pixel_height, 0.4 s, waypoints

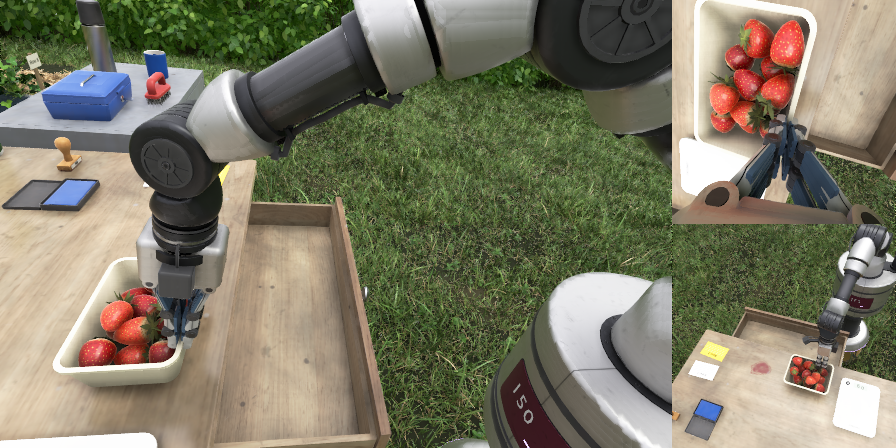R -156 404 294, -14 99 -2, 98 15 10, 2. Camera 626, 7 59 80, 99 -11 0

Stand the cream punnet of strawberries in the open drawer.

R183309252501500501498
